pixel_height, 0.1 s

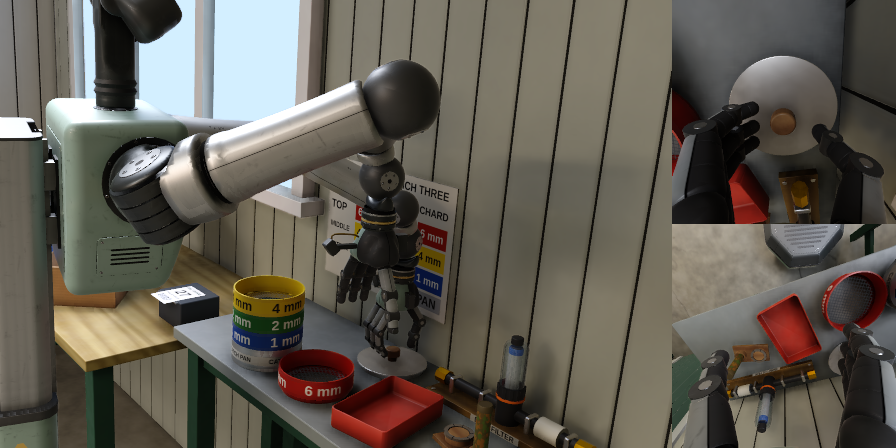R 90 480 1237, 0 100 0, -43 0 90, 126, tips 0 -75 145, 23 74 147, 0 74 147, -23 74 147. L 165 667 1516, 0 100 1, 90 0 43, 61, tips 0 42 145, 23 -37 147, 0 -36 147, -23 -37 147. Base. Camera 720, 2 26 97, 100 -6 0

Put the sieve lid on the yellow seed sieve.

R371307240500500500500 L393345048500500500484t500493500i500512500m500512500r500512500 B500500500
